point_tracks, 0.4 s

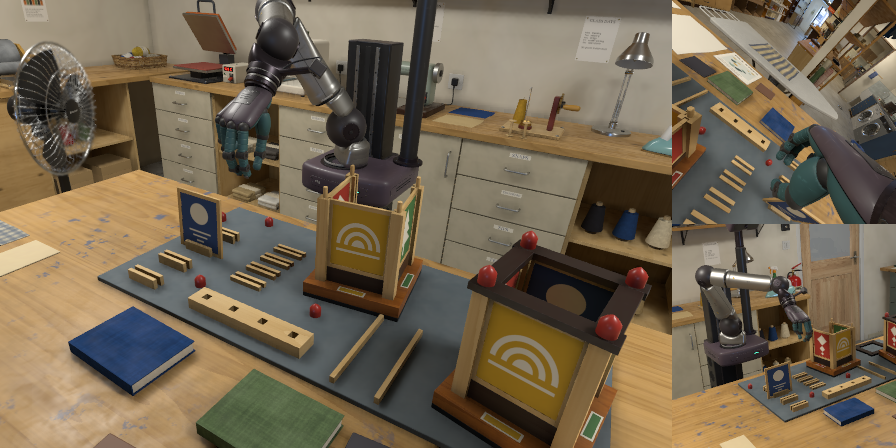R -154 -104 811, -5 91 42, -45 36 -82, 26, tips 15 26 124, 24 67 126, 7 67 125, -10 40 66, -21 39 60. Base. Camera 493, 5 -90 -44
0: (247.1, 97.0, 0.760)
1: (256.8, 162.1, 0.830)
2: (241.1, 168.6, 0.792)
3: (0.015, 0.026, 0.124)
4: (0.024, 0.067, 0.126)
5: (0.007, 0.067, 0.125)
6: (-0.010, 0.040, 0.066)
7: (-0.021, 0.039, 0.060)
base: (0.000, 0.000, 0.000)

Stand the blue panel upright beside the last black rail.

0: (195.5, 107.1, 0.817)
1: (209.7, 167.0, 0.887)
2: (192.2, 173.4, 0.851)
4: (0.023, 0.067, 0.125)
5: (0.007, 0.068, 0.125)
